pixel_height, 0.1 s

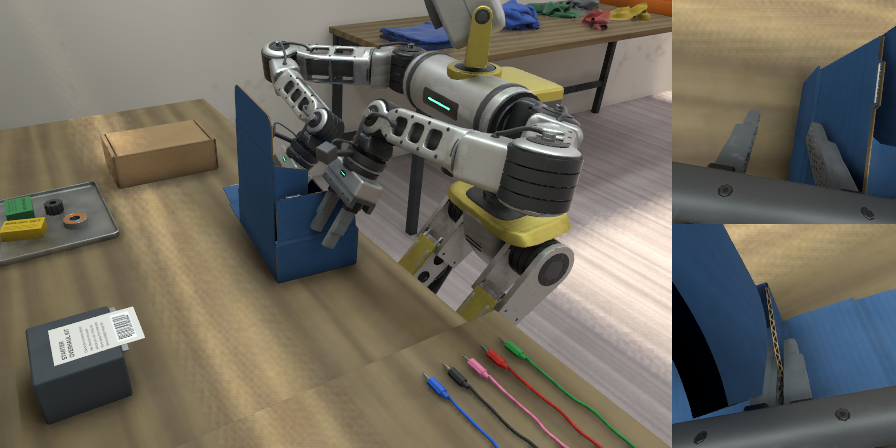R -148 571 1039, -63 75 -20, -31 -1 95, 3. L -13 499 814, -46 87 -17, -38 -3 92, 45. Base. Camera 607, 1 51 86, 100 -1 0

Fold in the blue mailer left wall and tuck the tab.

R262205034501497500498 L322232107499499500501 B500500500
